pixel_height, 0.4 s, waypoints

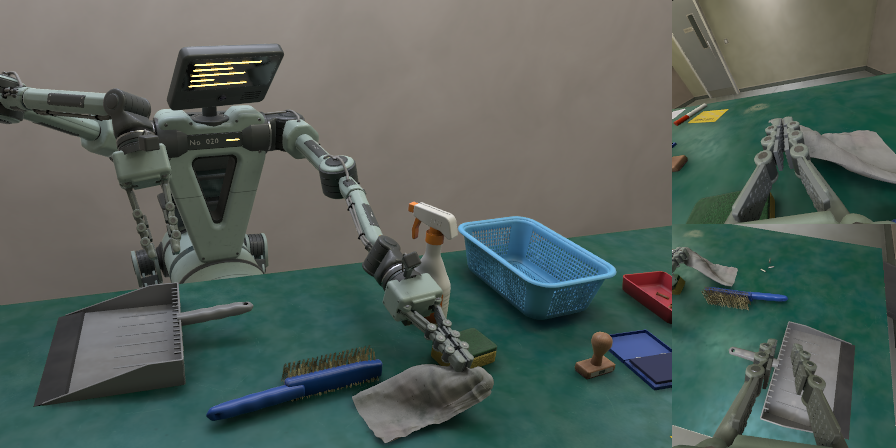R -264 407 820, 32 78 -53, -92 13 -37, 24. L 205 517 697, 43 23 -87, -90 0 -44, 2. Camera 595, 2 40 92, 100 -4 0

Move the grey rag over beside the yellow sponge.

R161244188 L470362056500485500498
